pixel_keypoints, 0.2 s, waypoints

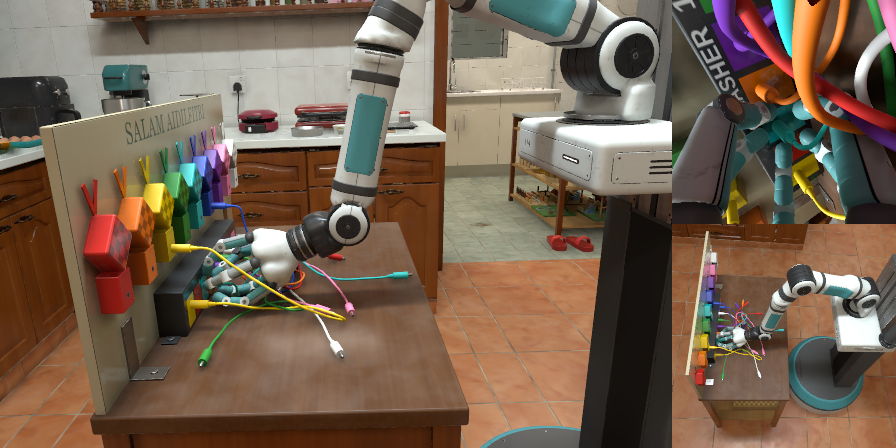R -205 101 893, -90 42 13, 13 54 -83, 34, tips 0 -25 147, 26 -9 147, 14 20 147, -15 20 146, -23 -8 146. Base. Camera 1184, -4 -96 -28

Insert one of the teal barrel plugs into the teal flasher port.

R447539499387568496385594501t500500500i500500501m500500500r500500500l492497503
